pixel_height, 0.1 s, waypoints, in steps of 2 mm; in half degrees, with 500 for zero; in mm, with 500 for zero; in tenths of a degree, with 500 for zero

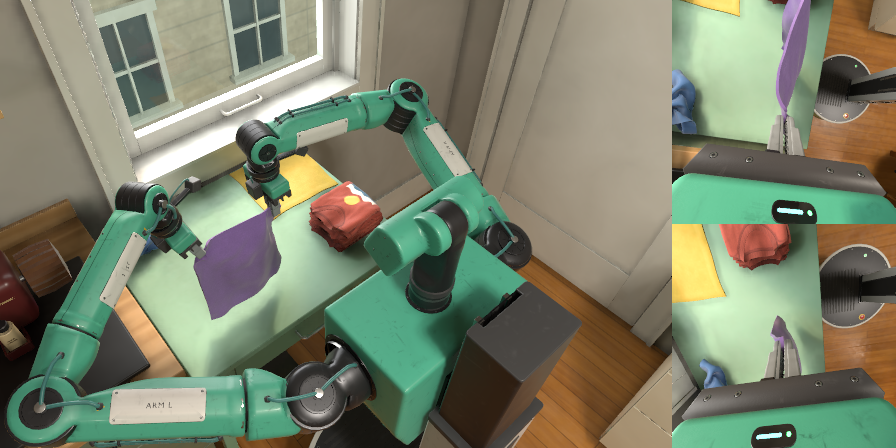R -138 885 853, 7 100 6, 65 0 -76, 3. L -291 882 725, 27 94 22, 64 0 -77, 3. Base. Camera 1912, 0 74 67, 100 -1 0

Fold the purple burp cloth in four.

R266201514499500501497 L190242515500501500497 B500499500
